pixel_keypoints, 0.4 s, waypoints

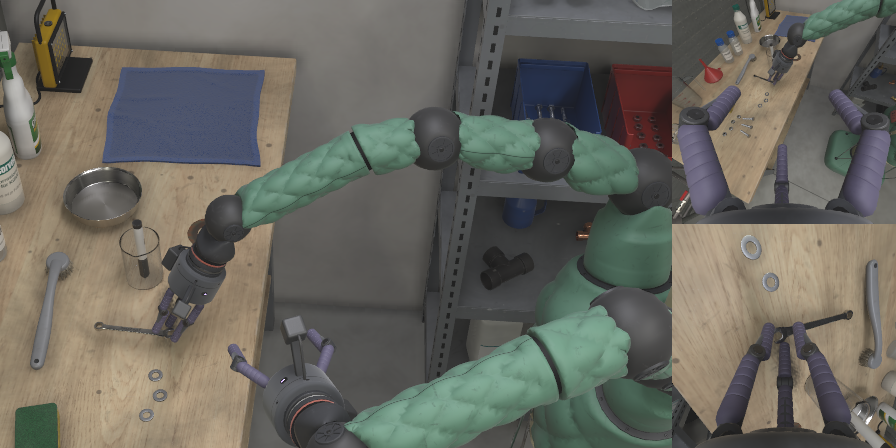R -284 175 1725, -47 75 46, -80 -14 -58, 26. L -77 171 1264, -34 -30 89, 79 -60 10, 102. Camera 2308, 3 -70 -71

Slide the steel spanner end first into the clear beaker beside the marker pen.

R359501468332595452321587465 L468768500476659500398747500
